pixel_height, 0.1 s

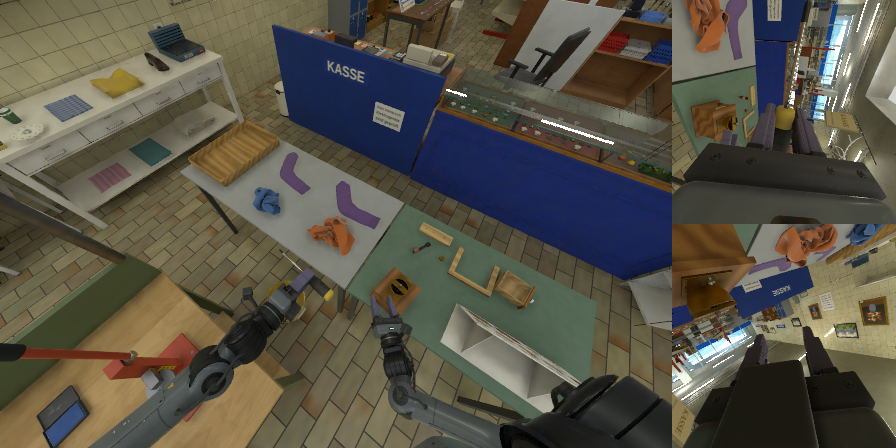R 162 827 191, -10 21 97, -98 -21 -5, 52. L -80 608 203, 56 27 78, 25 -96 15, 27. Base. Camera 1056, 0 85 53, 100 0 0

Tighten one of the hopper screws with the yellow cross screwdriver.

R372298264508470517500 L317273405493498510473 B500500500
